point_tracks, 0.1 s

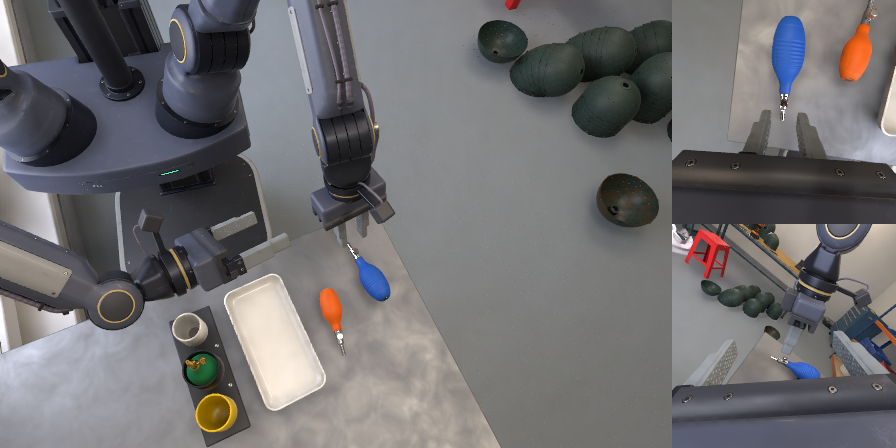R -111 10 687, 82 -40 41, 54 28 -80, 110. L 28 18 779, 8 61 79, -87 43 -24, 29. Camera 780, 5 -41 -91
0: (187.9, 264.0, 0.638)
1: (246.4, 218.1, 0.739)
2: (281.4, 242.8, 0.636)
10: (347.0, 186.7, 0.685)
11: (339.0, 239.4, 0.773)
12: (363.1, 227.3, 0.785)

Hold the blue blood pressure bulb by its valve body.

0: (187.9, 263.7, 0.638)
1: (246.4, 217.8, 0.739)
2: (281.4, 242.6, 0.636)
10: (346.9, 186.7, 0.685)
11: (339.0, 239.4, 0.774)
12: (363.1, 227.3, 0.786)
